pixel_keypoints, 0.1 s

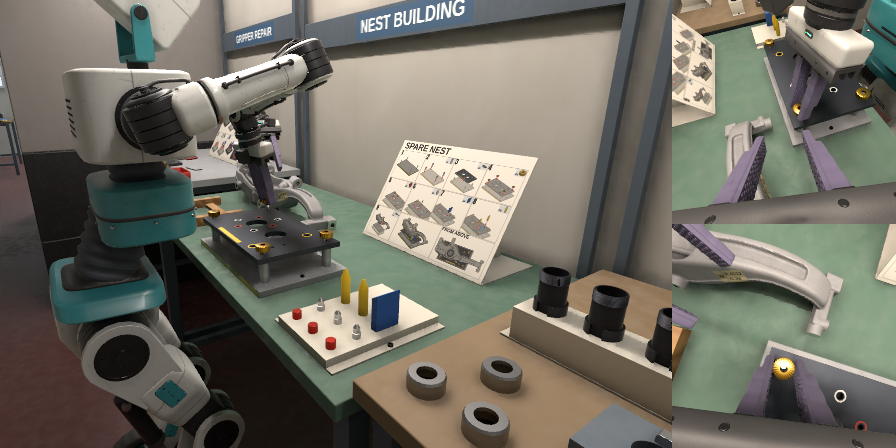R -195 -72 1203, 19 87 46, 69 22 -69, 29. L -203 -174 1289, 28 87 -41, -92 12 -38, 52. Base. Camera 384, 0 -95 -30

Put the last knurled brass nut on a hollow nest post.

R419407502427464499435467505 L424367500 B500500500
